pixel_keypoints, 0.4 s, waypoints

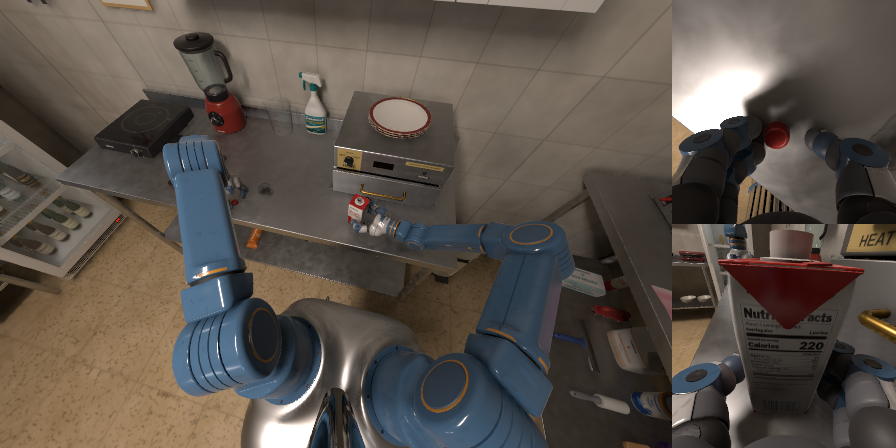R 89 -31 825, -83 -34 45, 53 -72 44, 50, tips 0 -38 116, 15 34 117, -15 35 117. L -404 -101 892, 0 53 85, 75 -56 34, 38, tips 0 31 116, 15 -30 118, -15 -30 118. Camera 730, 0 -52 -85

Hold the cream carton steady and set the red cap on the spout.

R553503500519494504526478496t500509498i501493499m500493498 L385429501404456498394466503t500493500i500508500m500508500
